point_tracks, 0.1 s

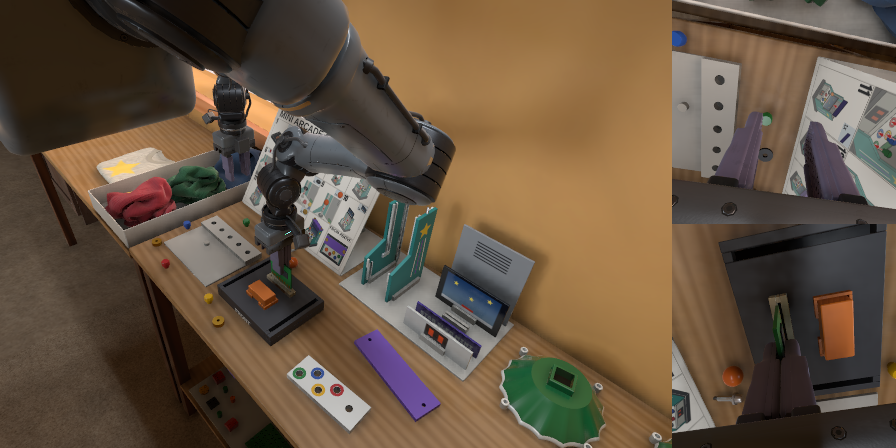R -121 92 924, -6 79 60, -71 39 -58, 5. L -265 -138 1132, -5 80 60, 71 -39 58, 38. Base. Camera 728, 6 -80 -60
0: (278.9, 221.1, 0.851)
1: (284.5, 262.2, 0.931)
2: (275.5, 267.3, 0.916)
10: (232.2, 130.1, 1.061)
11: (245.5, 168.2, 1.149)
12: (227.2, 175.1, 1.116)
base: (0.000, 0.000, 0.000)

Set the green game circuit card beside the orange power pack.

0: (279.1, 223.2, 0.855)
1: (283.6, 264.7, 0.933)
2: (276.5, 268.8, 0.921)
